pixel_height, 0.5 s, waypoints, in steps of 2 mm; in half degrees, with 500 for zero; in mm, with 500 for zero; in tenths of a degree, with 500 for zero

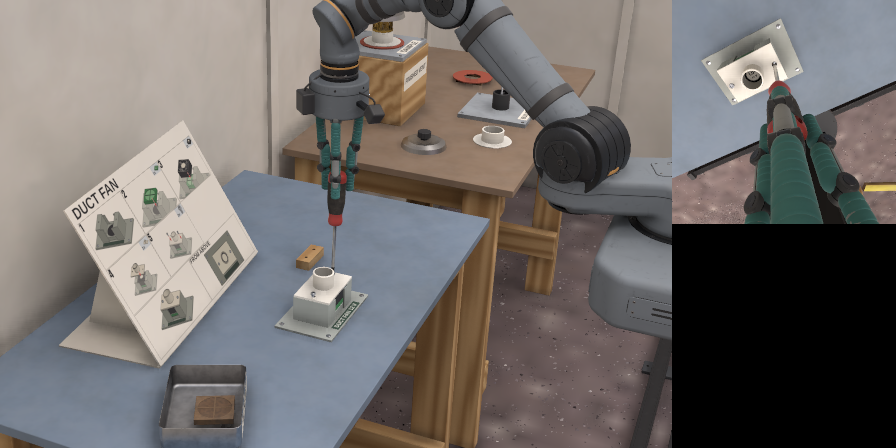R 14 736 1600, 0 100 1, 11 -1 99, 31. Base. Camera 1792, 1 45 89, 100 -2 0

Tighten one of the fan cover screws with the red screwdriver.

R334187526499635501469 B500500500
